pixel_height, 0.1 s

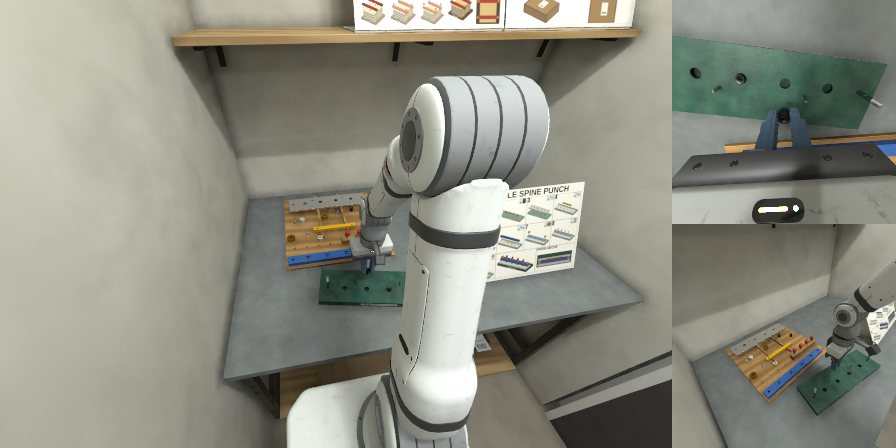R 97 596 458, 0 100 1, -99 0 -17, 15. Base. Camera 692, 0 67 74, 100 0 0

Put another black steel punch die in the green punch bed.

R367277076499500500490 B500500500
